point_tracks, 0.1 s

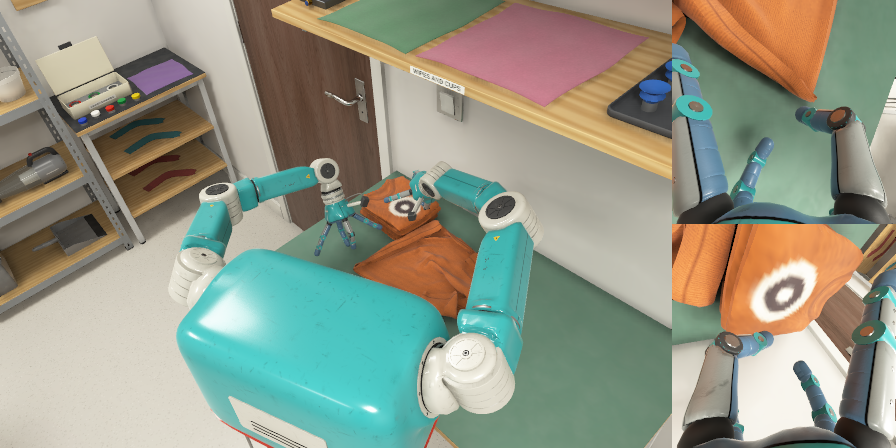R 226 -89 1469, -8 6 100, -28 -96 4, 33, tips 0 -23 123, 93 0 112, 0 23 123, -92 0 112. L 39 54 1478, 34 92 20, 27 11 -96, 35, tips 0 24 123, 95 0 110, 0 -24 123, -96 0 109. Base. Camera 1895, -14 -72 -68
0: (428.3, 184.7, 1.350)
1: (420.0, 199.6, 1.468)
2: (414.6, 181.3, 1.470)
3: (0.000, -0.023, 0.123)
4: (0.093, 0.000, 0.112)
5: (0.000, 0.023, 0.123)
6: (-0.092, 0.000, 0.112)
10: (334.6, 202.3, 1.453)
11: (352.2, 244.2, 1.452)
12: (346.3, 241.3, 1.504)
13: (0.000, 0.024, 0.123)
14: (0.095, 0.000, 0.110)
15: (0.000, -0.024, 0.123)
16: (-0.096, 0.000, 0.109)
base: (0.000, 0.000, 0.000)

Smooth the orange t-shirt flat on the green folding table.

0: (428.4, 182.1, 1.341)
1: (420.1, 197.4, 1.460)
2: (414.7, 178.9, 1.462)
4: (0.095, 0.000, 0.109)
5: (0.000, 0.024, 0.123)
6: (-0.096, 0.000, 0.108)
10: (332.2, 199.5, 1.444)
11: (350.4, 241.4, 1.446)
12: (343.9, 238.2, 1.498)
13: (0.000, 0.025, 0.123)
14: (0.097, 0.000, 0.109)
15: (0.000, -0.025, 0.123)
base: (0.000, 0.000, 0.001)
